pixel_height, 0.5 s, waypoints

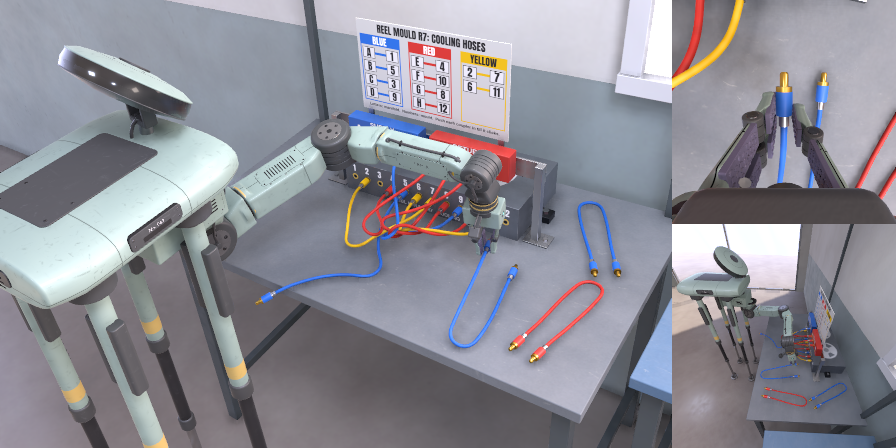R 234 1117 1354, 10 98 19, 90 0 -43, 16. Base. Camera 1210, -7 60 80, 99 11 0

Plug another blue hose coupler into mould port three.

R438190253500500500484 B500500500
